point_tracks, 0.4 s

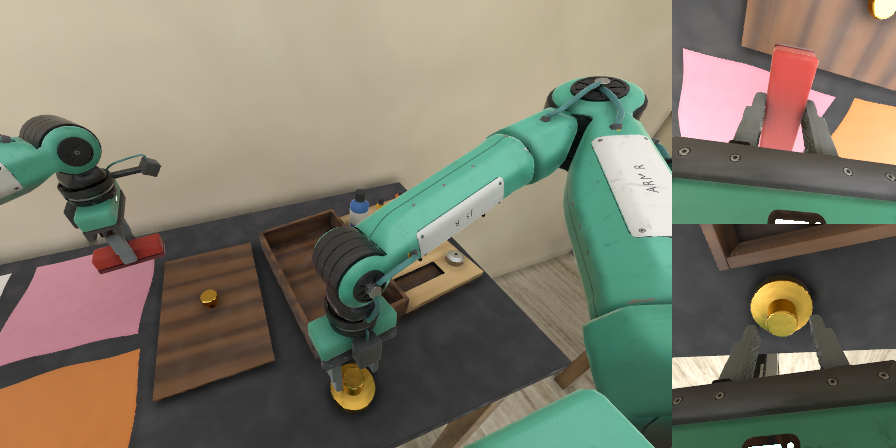R 28 222 457, 6 84 54, 89 -29 36, 51. L -385 46 563, 0 76 65, 43 59 -68, 35. Base. Head -20 40. Camera 527, 0 -76 -65
0: (351.6, 316.5, 0.392)
1: (332.9, 381.5, 0.444)
2: (373.5, 359.5, 0.469)
10: (94.0, 194.9, 0.484)
11: (127.2, 257.5, 0.544)
12: (128.3, 238.3, 0.582)
base: (0.000, 0.000, 0.000)
head: (-0.352, 0.701)

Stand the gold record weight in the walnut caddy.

0: (350.4, 327.4, 0.406)
1: (333.4, 388.1, 0.459)
2: (371.1, 367.2, 0.484)
10: (93.9, 194.8, 0.485)
11: (127.2, 256.6, 0.546)
12: (128.2, 239.0, 0.580)
head: (-0.352, 0.703)
